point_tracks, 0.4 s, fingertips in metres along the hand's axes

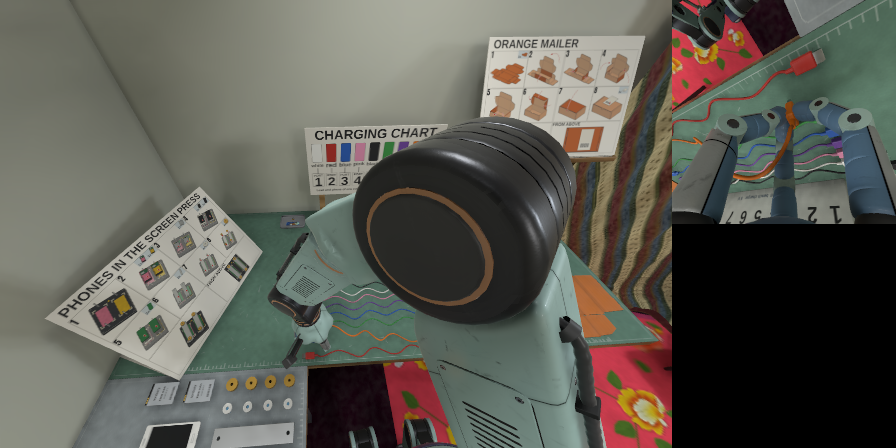R -39 294 615, 15 69 71, -56 -54 63, 3, tips 0 -4 145, 15 9 144, -6 4 146. Base. Camera 695, 0 -71 -71
0: (309.5, 318.4, 0.530)
1: (322.2, 341.0, 0.608)
2: (317.6, 333.4, 0.623)
3 thumb: (0.000, -0.004, 0.145)
4 index: (0.015, 0.009, 0.144)
5 middle: (-0.006, 0.004, 0.146)
base: (0.000, 0.000, 0.000)

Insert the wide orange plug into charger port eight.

0: (329.5, 294.7, 0.465)
1: (336.4, 325.4, 0.541)
2: (330.1, 316.3, 0.557)
3 thumb: (0.000, 0.012, 0.135)
4 index: (-0.003, -0.002, 0.132)
5 middle: (0.016, -0.009, 0.129)
